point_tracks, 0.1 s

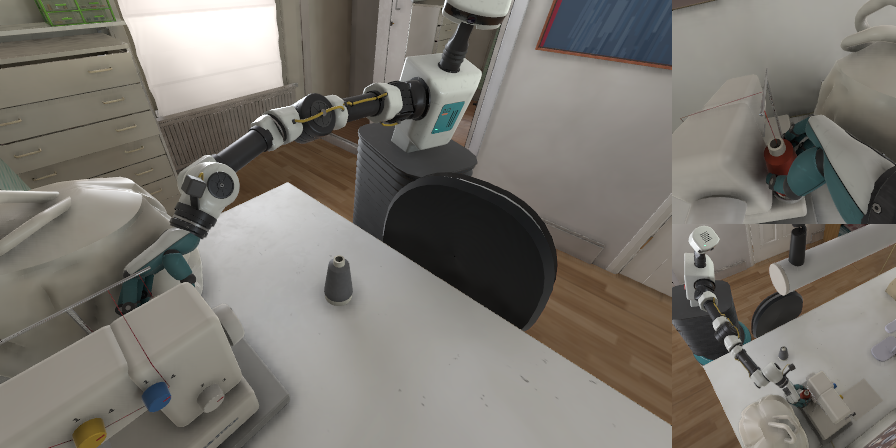R -254 143 453, 24 97 -8, -93 21 -31, 40, tips 19 16 124, 22 70 126, 5 73 124, -13 70 121, -27 88 110. Camera 564, 1 -76 -65
0: (147.6, 240.6, 0.462)
1: (185.3, 313.3, 0.462)
2: (140.6, 325.7, 0.444)
3: (0.019, 0.016, 0.124)
4: (0.022, 0.070, 0.126)
5: (0.005, 0.073, 0.124)
6: (-0.013, 0.070, 0.121)
7: (-0.027, 0.088, 0.110)

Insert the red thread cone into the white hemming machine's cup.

0: (151.5, 243.1, 0.465)
1: (182.8, 317.3, 0.462)
2: (149.3, 326.3, 0.449)
3: (0.018, 0.048, 0.116)
4: (0.020, 0.049, 0.119)
5: (0.005, 0.065, 0.123)
6: (-0.013, 0.068, 0.121)
7: (-0.028, 0.089, 0.110)
